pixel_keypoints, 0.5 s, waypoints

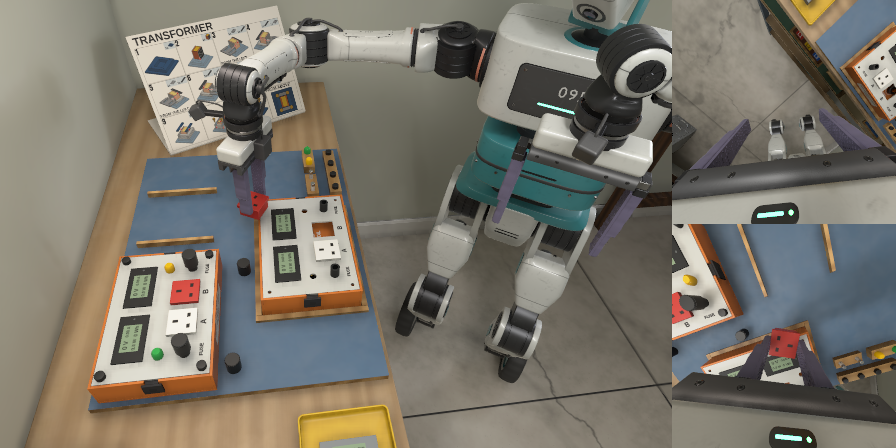R -171 -52 946, -4 69 72, 34 -67 66, 49. L 309 7 674, -4 70 72, -89 -34 29, 128. Base. Camera 771, 4 -70 -72

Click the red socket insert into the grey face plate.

R432392488438476493434449486 L742409500 B500500500
